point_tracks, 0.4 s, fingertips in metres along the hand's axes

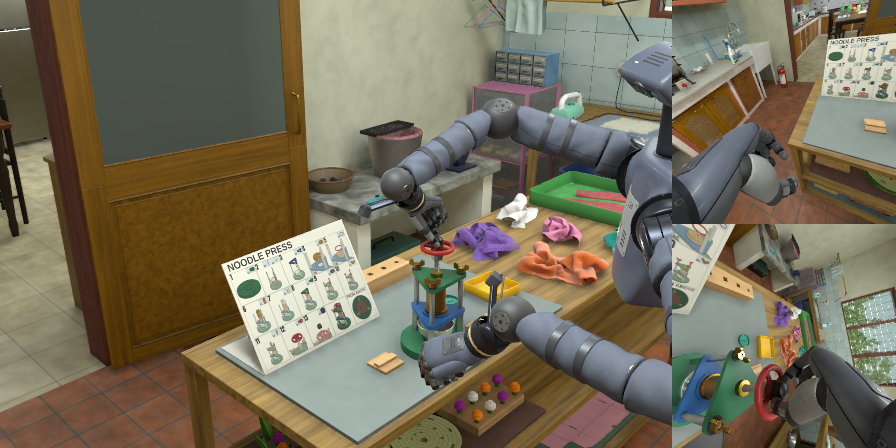R 239 39 1705, 52 82 26, 18 -39 90, 12, tips 15 29 124, 15 67 125, 7 45 63, -10 43 56, -22 42 51. L 192 273 1301, 7 68 73, 100 0 -10, 15, tips 15 -26 124, 15 -68 125, 7 -43 74, -10 -40 66, -22 -39 59. Base. Camera 978, -3 -93 -37
0: (410.8, 197.5, 1.675)
1: (435.2, 242.1, 1.691)
2: (435.9, 236.5, 1.720)
3 thumb: (0.015, 0.029, 0.124)
4 index: (0.015, 0.067, 0.125)
5 middle: (0.007, 0.045, 0.063)
6 ring: (-0.010, 0.043, 0.056)
7 little: (-0.022, 0.042, 0.051)
10: (443.7, 336.1, 1.214)
11: (450.7, 374.0, 1.299)
12: (431.2, 373.6, 1.303)
13 thumb: (0.015, -0.026, 0.124)
14 index: (0.015, -0.068, 0.125)
15 middle: (0.007, -0.043, 0.074)
16 ring: (-0.010, -0.040, 0.066)
17 little: (-0.022, -0.039, 0.059)
base: (0.000, 0.000, 0.000)

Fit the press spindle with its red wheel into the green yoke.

0: (410.9, 197.9, 1.674)
1: (435.3, 242.9, 1.688)
2: (436.0, 236.4, 1.722)
3 thumb: (0.015, 0.025, 0.124)
4 index: (0.015, 0.069, 0.125)
5 middle: (0.007, 0.044, 0.067)
6 ring: (-0.010, 0.042, 0.059)
7 little: (-0.022, 0.041, 0.053)
10: (443.8, 336.0, 1.214)
11: (450.9, 373.9, 1.299)
12: (431.3, 373.5, 1.303)
15 middle: (0.007, -0.044, 0.074)
17 little: (-0.021, -0.039, 0.059)
